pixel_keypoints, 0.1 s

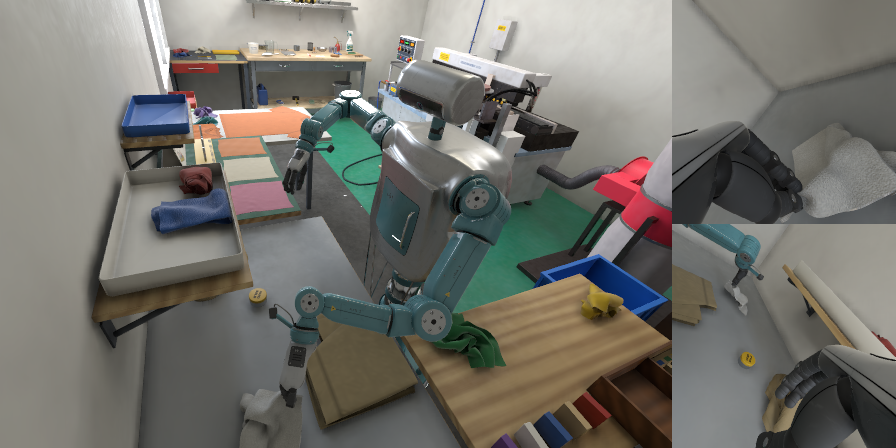R -148 -131 1163, -14 86 49, -45 38 -81, 40, tips 15 20 124, 21 74 125, 4 74 125. L -104 394 730, -9 88 47, 9 -47 88, 0, tips 13 -36 124, 21 -48 125, 7 -50 125. Base. Camera 860, 7 -80 -59

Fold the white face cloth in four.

R462398500t500499500i500500500m500500500 L455703500455749500453761500t505466484i497521489m498511494 B500500500
